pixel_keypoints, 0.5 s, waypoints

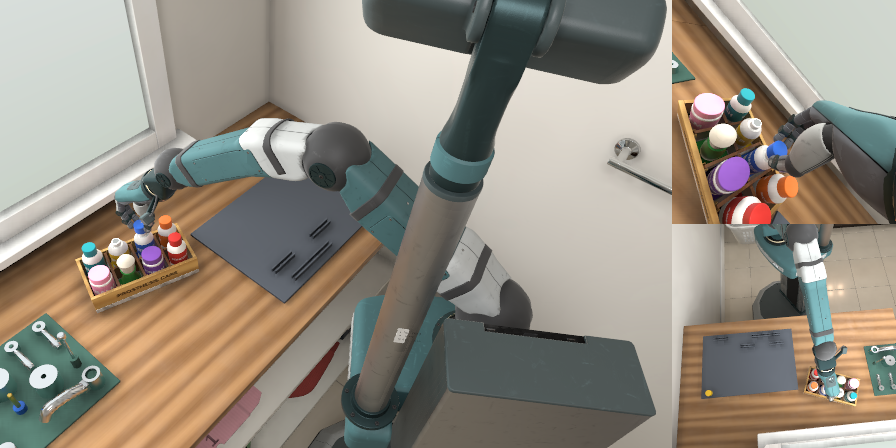R -420 0 1130, -10 66 74, -89 -40 23, 19, tips 14 30 124, 24 64 125, 6 64 125. Base. Camera 1013, 11 -66 -75

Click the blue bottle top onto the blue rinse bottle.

R295446509310508510301501507t501510497i498495499m500495498 B500500500
